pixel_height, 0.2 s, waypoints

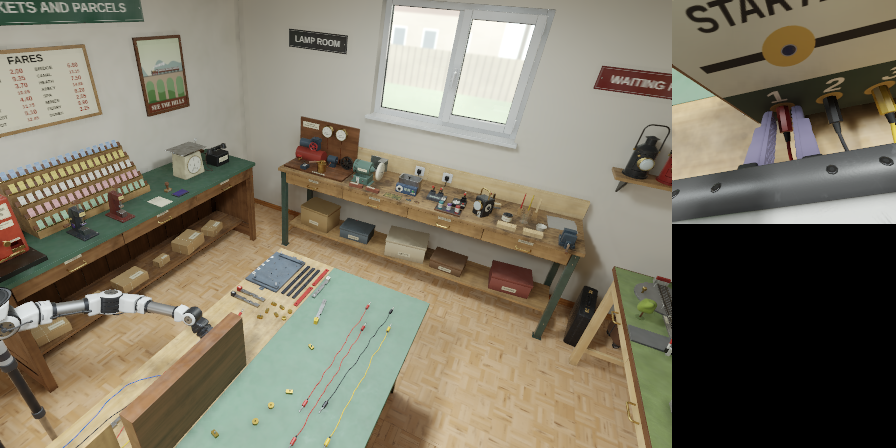R -398 1372 1104, 63 70 -33, -46 0 -89, 19. Base. Camera 1431, 3 52 85, 100 -6 0

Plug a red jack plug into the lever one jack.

R224355059500500500507 B500500499
